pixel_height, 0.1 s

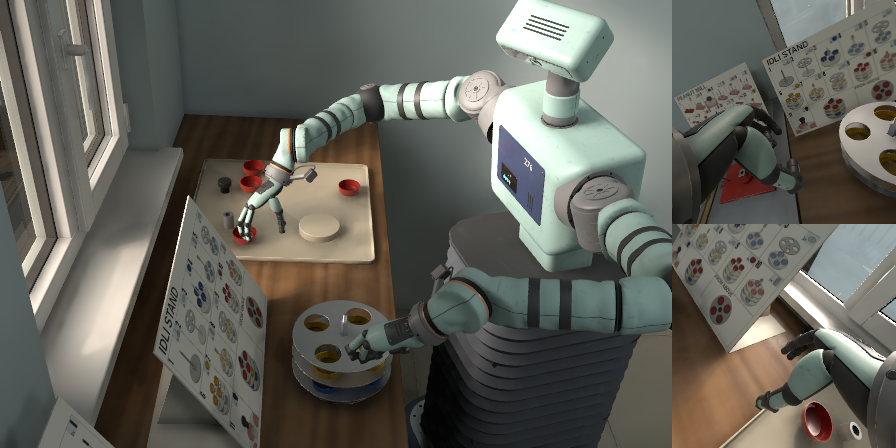R -109 969 1315, 13 95 -29, -90 -1 -44, 66, tips 13 0 104, 18 78 105, 4 79 105. L 102 837 825, -11 94 33, 96 2 27, 26, tips 13 -13 91, 13 -66 92, 6 -37 63. Base. Camera 1070, 3 58 81, 100 -5 0

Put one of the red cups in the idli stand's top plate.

R255224088501498501499t500500500i500500500m500500500 L374355232500500500499t500500500i500500500m500500500 B500500500
